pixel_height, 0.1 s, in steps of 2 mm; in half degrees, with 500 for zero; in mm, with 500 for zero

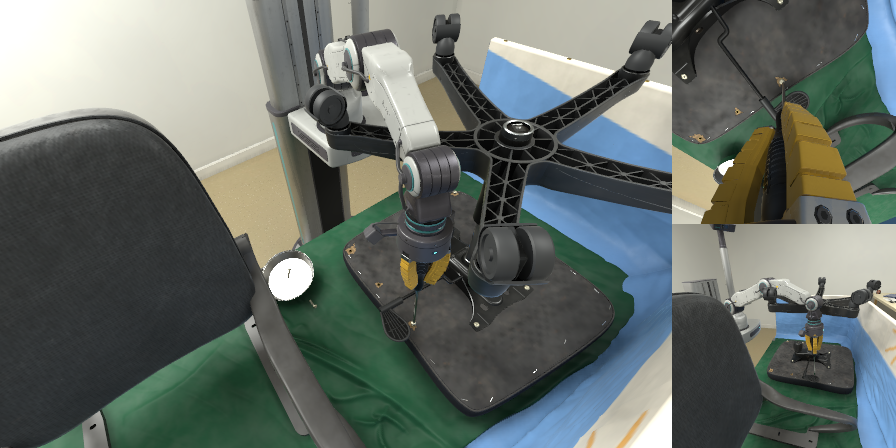R 111 547 347, 2 100 -7, 21 -8 -97, 16. Camera 1549, -6 74 67, 100 9 0

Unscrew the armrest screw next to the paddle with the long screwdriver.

R418277501501554496488
